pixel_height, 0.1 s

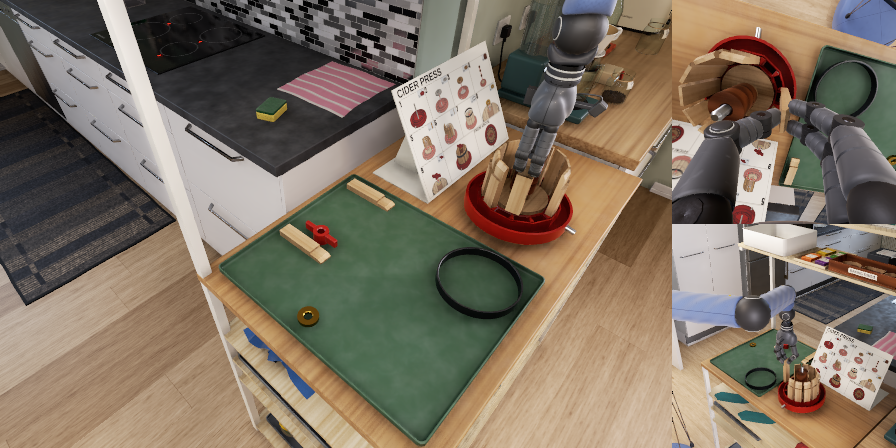R 396 520 718, 1 100 0, -55 0 -83, 5, tips 0 -14 176, 15 14 177, -15 13 178. Base. Camera 736, -1 69 72, 100 1 0

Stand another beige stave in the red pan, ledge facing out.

R523160207501519500495t500513494i500490496m500490496 B500500500
